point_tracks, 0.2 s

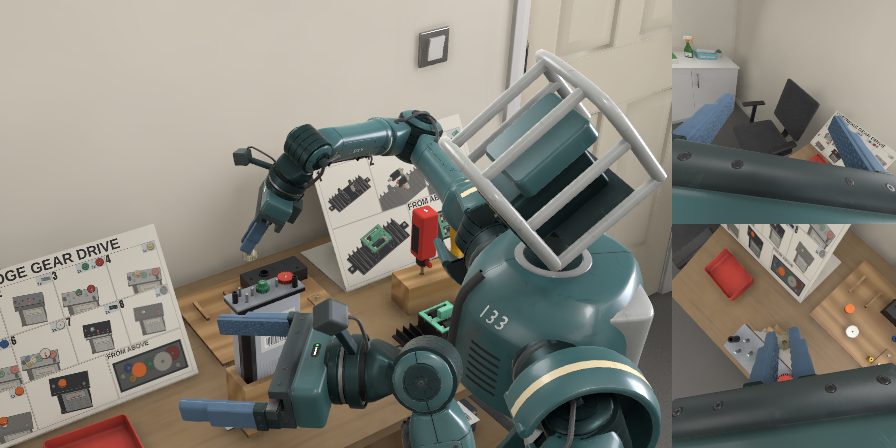R -150 31 1600, -50 74 45, 0 -52 85, 14. L -119 137 907, -97 0 23, 19 -56 80, 110. Base. Camera 1184, 0 -86 -52
0: (280.9, 188.5, 1.545)
1: (246.9, 246.7, 1.585)
2: (248.5, 235.9, 1.614)
10: (332.4, 368.9, 0.880)
11: (230.9, 320.9, 0.960)
12: (191.2, 412.8, 0.855)
base: (0.000, 0.000, 0.000)

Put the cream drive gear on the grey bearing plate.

0: (282.7, 200.9, 1.506)
1: (248.2, 257.7, 1.552)
2: (249.4, 251.0, 1.570)
10: (332.2, 369.2, 0.880)
11: (230.8, 321.1, 0.960)
12: (190.9, 413.1, 0.855)
